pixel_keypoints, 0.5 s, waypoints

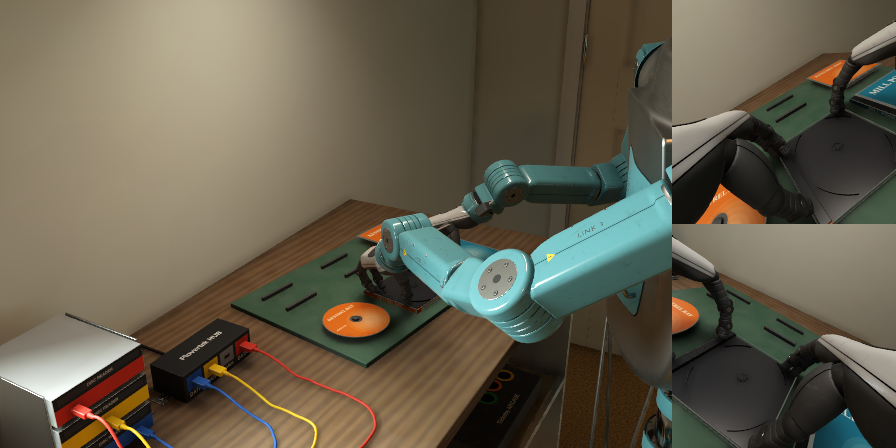R 186 87 1430, -20 97 14, -82 -25 52, 86, tips 15 -4 125, 21 97 125, 4 98 125. L 101 124 1339, 25 75 61, 68 31 -67, 59, tips 15 -8 125, 21 -78 126, 4 -86 125. Base. Camera 678, -3 -92 -39

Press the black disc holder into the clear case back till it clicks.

R605478502618579500569556502t500499500i500500500m500500501 L540534503573619500535589507t500509499i500486500m500494500 B500500500
